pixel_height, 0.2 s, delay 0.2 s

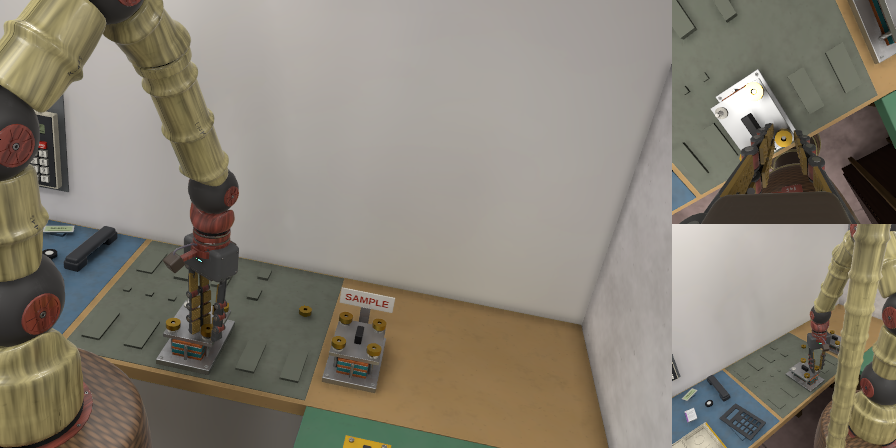R -139 800 1071, 1 100 0, 78 -1 -63, 32. Base. Camera 883, 6 47 88, 99 -12 0

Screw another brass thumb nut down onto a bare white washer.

R207324083499395501500 B500500500
